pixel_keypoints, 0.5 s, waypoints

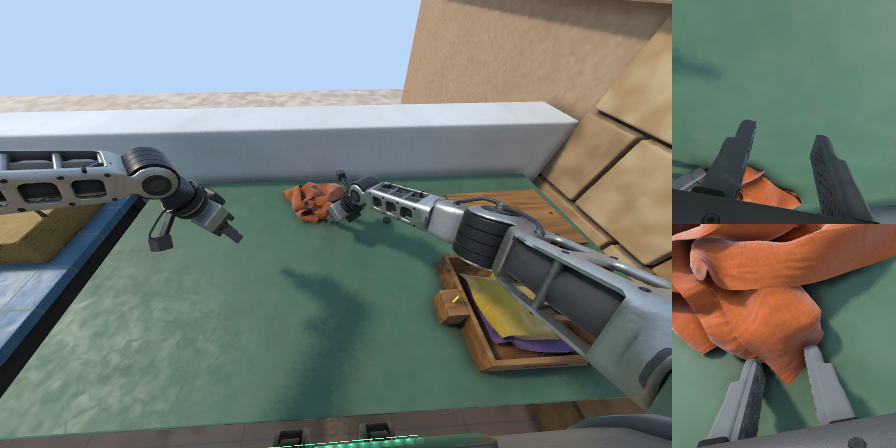R -1 -26 739, -35 26 90, 75 -49 44, 32. L -250 21 519, 13 46 88, -87 -36 32, 44. Base. Head -4 48. Camera 548, 0 -67 -74

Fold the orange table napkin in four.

R513468501495491505502483497 L356470501 B500500500 E501500
